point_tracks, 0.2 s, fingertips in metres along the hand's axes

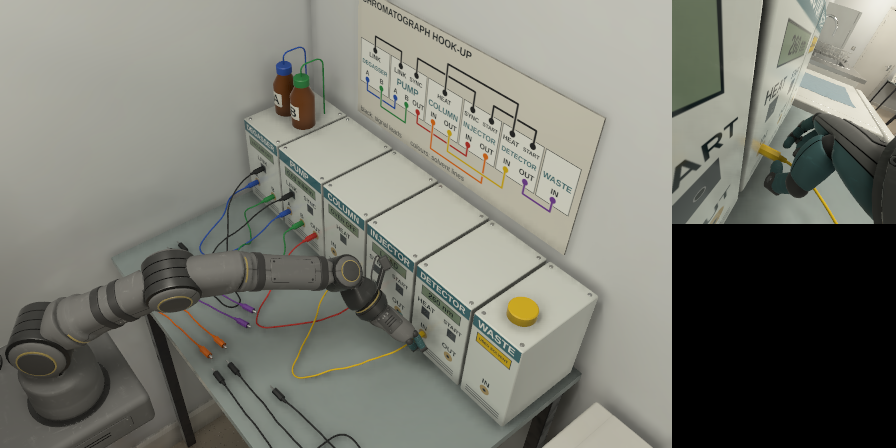R 152 228 1367, 39 47 80, 58 55 -60, 13, tips 15 22 91, 14 57 92, 6 37 57. Base. Camera 1163, -1 -73 -68
0: (392.7, 317.1, 1.271)
1: (406.9, 333.7, 1.377)
2: (417.7, 344.6, 1.357)
3 thumb: (0.015, 0.022, 0.091)
4 index: (0.014, 0.057, 0.092)
5 middle: (0.006, 0.037, 0.057)
base: (0.000, 0.000, 0.000)

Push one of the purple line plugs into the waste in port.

0: (392.6, 316.9, 1.270)
1: (406.7, 334.0, 1.375)
2: (417.3, 344.6, 1.356)
4 index: (0.014, 0.057, 0.091)
5 middle: (0.006, 0.037, 0.061)
